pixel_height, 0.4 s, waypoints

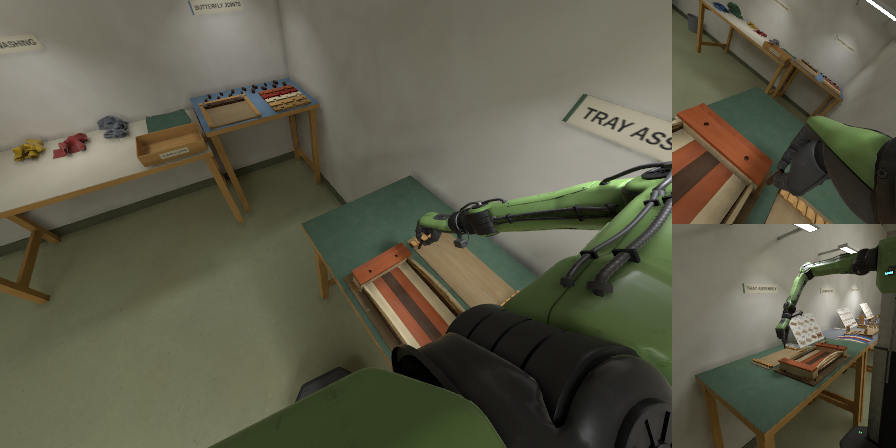R 288 619 424, -2 100 -1, -63 -1 77, 0, tips 15 35 124, 17 56 126, 6 43 66, -10 38 58. Base. Head -23 52. Camera 791, 0 78 62, 100 0 0

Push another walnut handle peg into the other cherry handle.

R404230219498457500500t501507498i501493497m500500500r500500500 B500500500
